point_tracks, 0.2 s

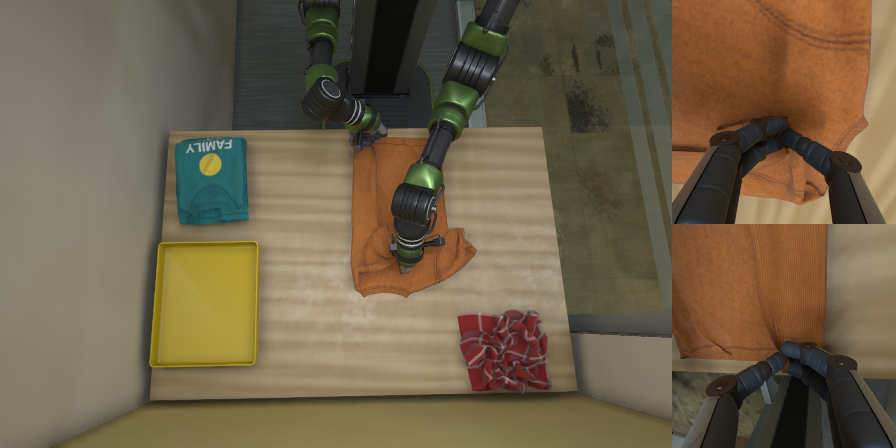R 92 -228 1142, 25 22 94, -97 0 25, 0, tips 0 -6 142, 12 6 144, -12 7 144. L 161 78 1072, -1 23 97, 7 97 -22, 0, tips 0 5 142, 12 -7 145, -12 -6 144. Base. Camera 1093, 1 -22 -97
0: (360.7, 117.9, 1.029)
1: (372.8, 137.9, 1.139)
2: (365.5, 138.3, 1.144)
3: (0.000, -0.006, 0.142)
4: (0.012, 0.006, 0.144)
5: (-0.012, 0.007, 0.144)
10: (407.2, 245.8, 0.955)
11: (399.1, 257.9, 1.069)
12: (398.3, 250.1, 1.074)
13: (0.000, 0.005, 0.142)
14: (0.012, -0.007, 0.145)
15: (-0.012, -0.006, 0.144)
base: (0.000, 0.000, 0.000)

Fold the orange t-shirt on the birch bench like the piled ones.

0: (360.8, 117.5, 1.028)
1: (373.0, 137.7, 1.139)
2: (365.6, 138.0, 1.144)
3: (0.000, 0.002, 0.139)
4: (0.012, -0.001, 0.141)
5: (-0.012, 0.000, 0.141)
10: (407.4, 246.1, 0.955)
11: (399.3, 258.2, 1.070)
12: (398.5, 250.4, 1.074)
13: (0.000, -0.004, 0.138)
14: (0.012, 0.002, 0.142)
15: (-0.012, 0.002, 0.141)
